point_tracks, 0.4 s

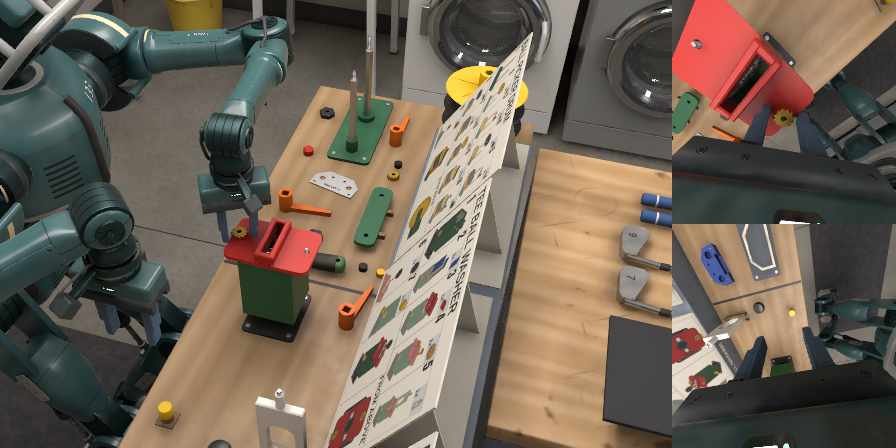R -271 140 1055, 0 72 69, -96 -21 21, 50. L -164 13 1339, -1 71 70, -97 15 -16, 37. Base. Camera 1137, 1 -72 -69
0: (115.0, 266.8, 0.972)
1: (155.9, 334.2, 1.048)
2: (108.4, 321.8, 1.063)
10: (232.2, 177.5, 1.255)
11: (221.4, 233.3, 1.335)
12: (255.0, 228.1, 1.344)
base: (0.000, 0.000, 0.000)

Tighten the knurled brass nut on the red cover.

0: (115.0, 266.8, 0.972)
1: (155.9, 334.3, 1.048)
2: (108.5, 321.8, 1.063)
10: (232.1, 177.8, 1.255)
11: (226.4, 240.5, 1.323)
12: (249.7, 221.7, 1.355)
